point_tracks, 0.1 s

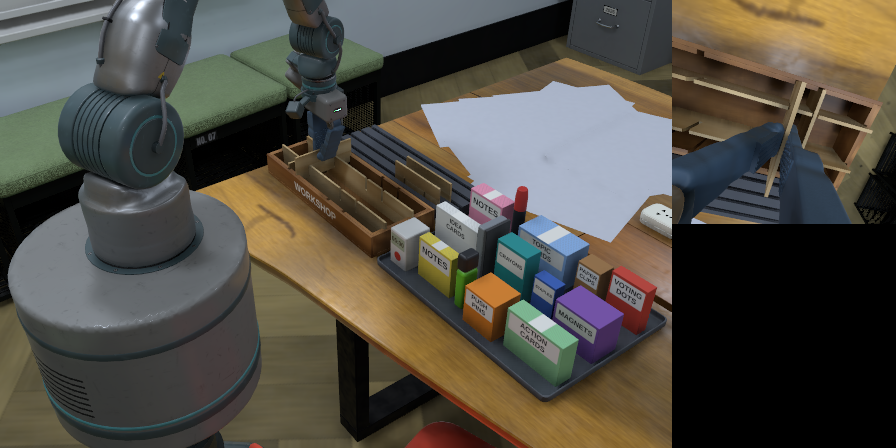R -26 -136 1454, 3 80 59, -56 -48 68, 3. Base. Camera 1556, -3 -81 -58
0: (319.1, 99.3, 1.383)
1: (325.1, 156.6, 1.447)
2: (318.8, 151.9, 1.462)
base: (0.000, 0.000, 0.000)

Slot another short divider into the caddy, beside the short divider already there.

0: (319.4, 102.3, 1.387)
1: (325.1, 158.9, 1.452)
2: (319.5, 154.8, 1.465)
